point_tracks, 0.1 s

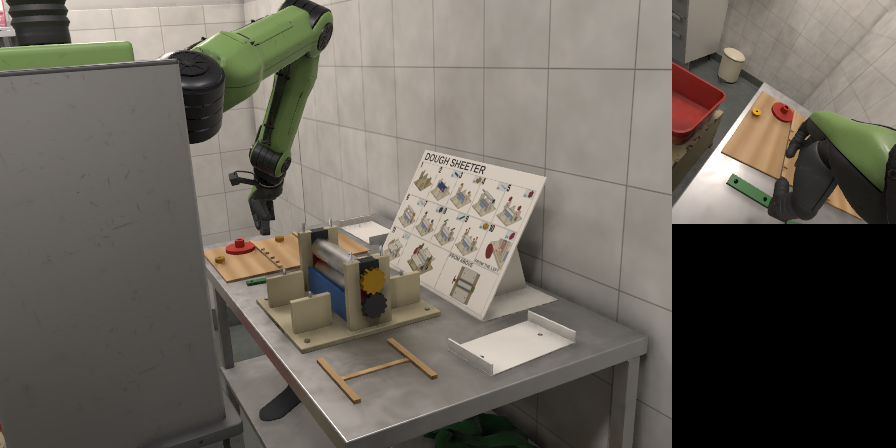R -172 23 1418, 6 96 29, -32 -26 91, 17, tips 16 24 106, 17 69 107, 6 44 74, -10 40 66. Base. Camera 533, -6 -96 -28
0: (256.2, 182.4, 1.384)
1: (262.7, 235.0, 1.401)
2: (259.4, 230.6, 1.436)
3: (0.016, 0.024, 0.106)
4: (0.017, 0.069, 0.107)
5: (0.006, 0.044, 0.074)
6: (-0.010, 0.040, 0.066)
base: (0.000, 0.000, 0.000)

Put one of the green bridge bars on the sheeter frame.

0: (257.4, 194.5, 1.392)
1: (263.8, 246.6, 1.409)
2: (260.4, 242.0, 1.444)
3: (0.017, 0.023, 0.106)
4: (0.017, 0.070, 0.108)
5: (0.007, 0.044, 0.074)
